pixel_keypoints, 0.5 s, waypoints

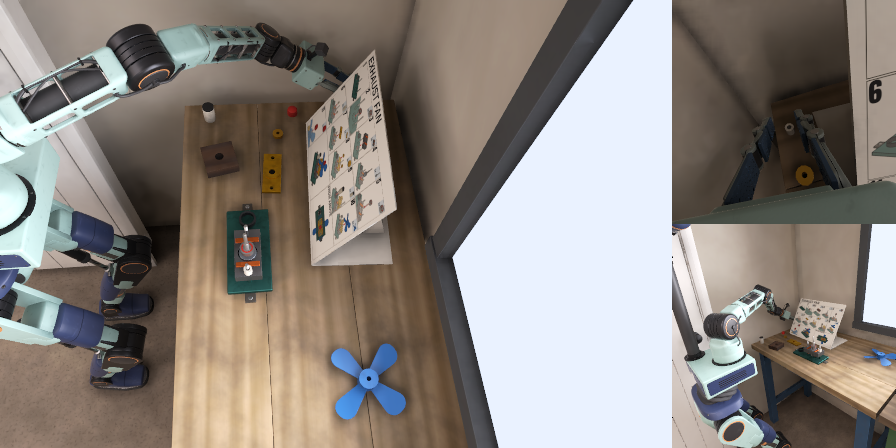R 49 -360 1316, 79 24 56, 6 88 -46, 36. Base. Camera 1058, 8 -47 -88

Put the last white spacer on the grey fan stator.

R488291532 B500500500
